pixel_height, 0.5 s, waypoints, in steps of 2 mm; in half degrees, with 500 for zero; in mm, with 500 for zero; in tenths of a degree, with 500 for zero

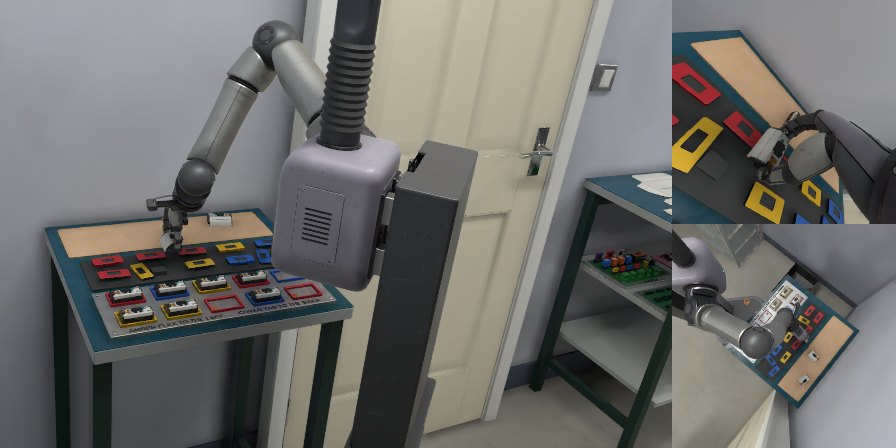R -248 715 1397, 0 100 0, -42 0 91, 51, tips 13 7 105, 20 71 105, 5 71 105, -8 36 47. Base. Camera 1626, 6 41 91, 99 -13 0

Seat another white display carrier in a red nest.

R200261455500592499485t501516499i500493499m500492498r500499501 B500500500
